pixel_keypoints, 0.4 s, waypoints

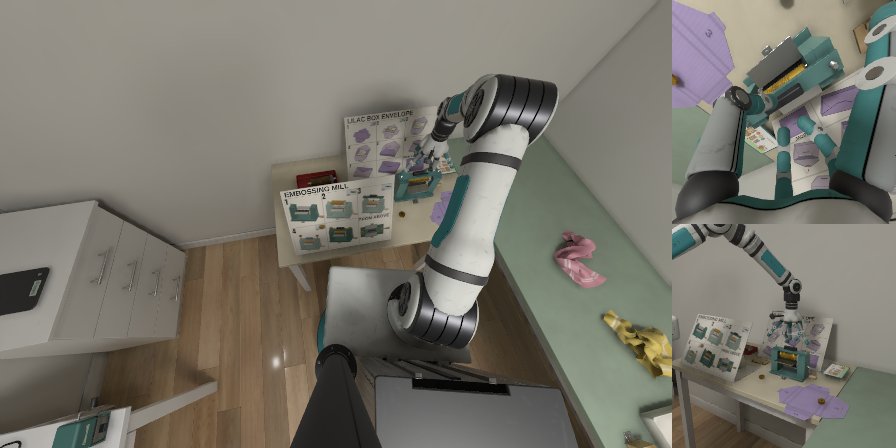R 369 -248 937, 0 45 90, -18 -88 44, 36, tips 0 -26 146, 109 -35 132, 15 21 146, -15 21 146, -105 -34 136. Base. Camera 921, 0 -44 -90

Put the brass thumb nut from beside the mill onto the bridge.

R599377498590419495584401501t500500500i503499497m500500500r500500500l497499497 B500500500
